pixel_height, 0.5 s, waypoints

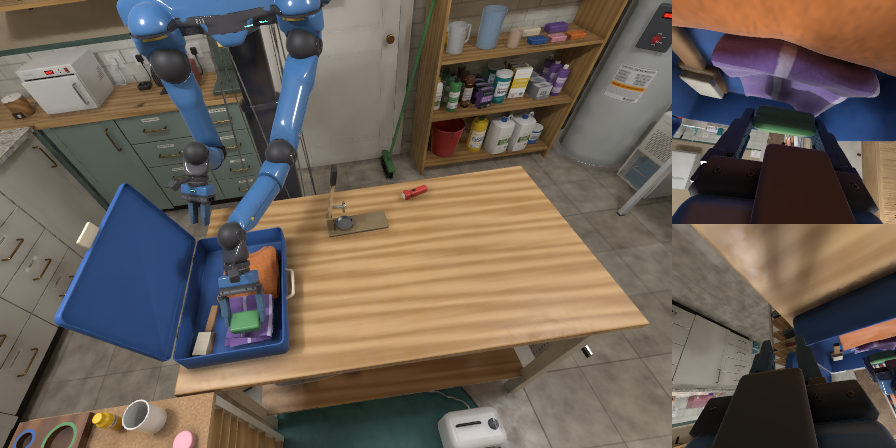R -522 738 686, -14 84 -53, 97 1 -25, 33. L -307 765 346, 9 68 -73, 99 0 13, 81. Base. Camera 837, -6 75 65, 100 8 0

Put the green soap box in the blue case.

R199220099 L245319063500500500494 B500500500
